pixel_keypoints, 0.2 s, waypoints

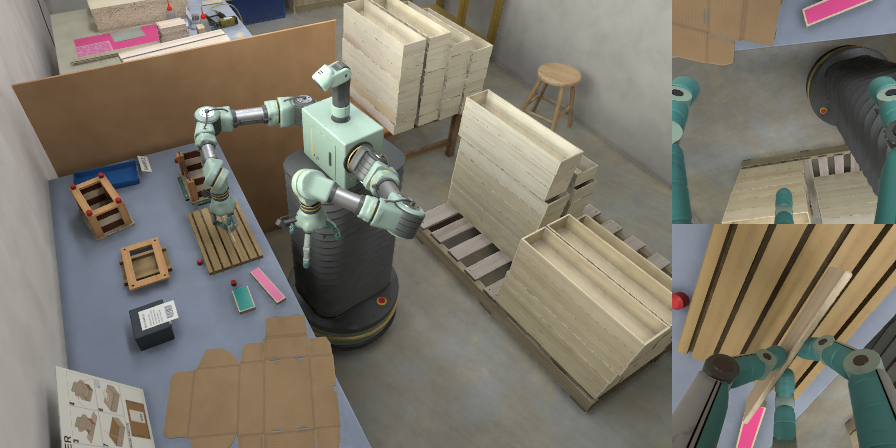R -403 7 1868, 0 70 72, 91 -30 30, 14, tips 0 -6 145, 17 10 147, -16 10 146. L -71 57 1517, 0 69 72, -76 -47 45, 142, tips 0 82 147, 71 -41 147, -71 -41 147. Base. Camera 1444, 0 -70 -72

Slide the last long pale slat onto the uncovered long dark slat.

R377443508381481509386478506t500513492i499490497m503490497 L474485500 B500500500
